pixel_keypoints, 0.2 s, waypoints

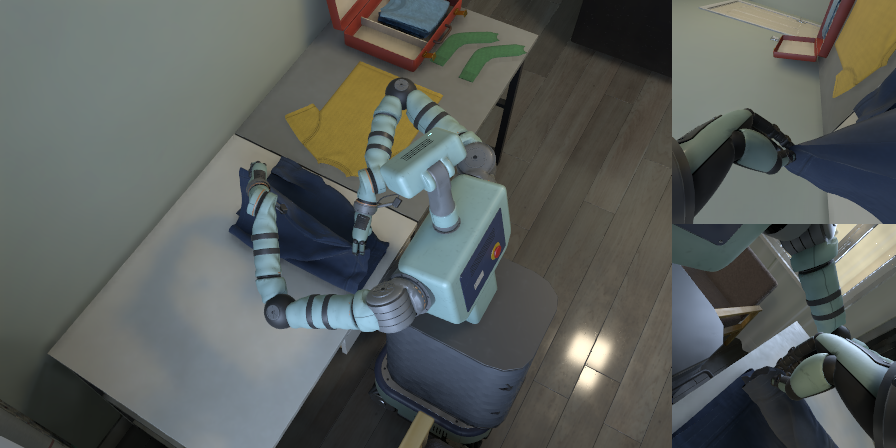R 71 72 1924, -1 66 75, -37 70 -61, 0, tips 13 36 102, 19 46 104, 5 45 104. L -239 -141 2014, -38 3 92, -12 99 -9, 0, tips 12 -38 103, 18 -46 106, 3 -37 101. Base. Camera 1955, -6 -51 -86

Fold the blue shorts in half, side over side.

R533483514532521513529529513t503526485i497483490m499492495 L441407521429415521430405520t505475485i498522489m500503498 B501500500
